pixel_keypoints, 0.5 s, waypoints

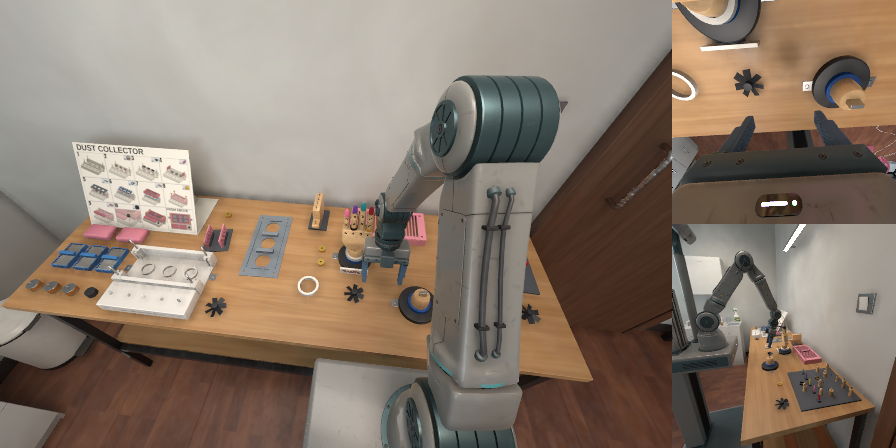R 127 150 755, -3 84 54, 100 7 -6, 86. Base. Camera 784, 0 -66 -75

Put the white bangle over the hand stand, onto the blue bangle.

R474527585459574575493577579 B500500500
